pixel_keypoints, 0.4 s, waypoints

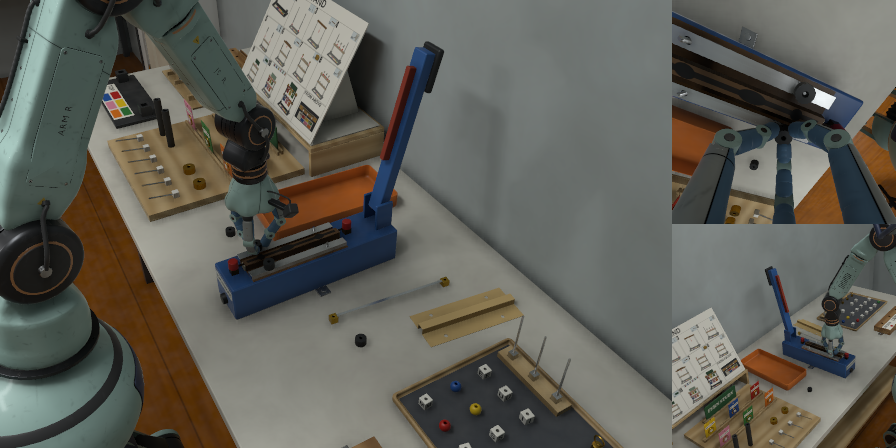R -147 34 1181, 0 78 62, -92 24 -31, 14, tips 0 -15 146, 13 7 146, -13 8 146. Base. Camera 863, 0 -78 -62

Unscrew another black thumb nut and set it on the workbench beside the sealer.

R414446498425522499415527499t500509496i489493494m510493494
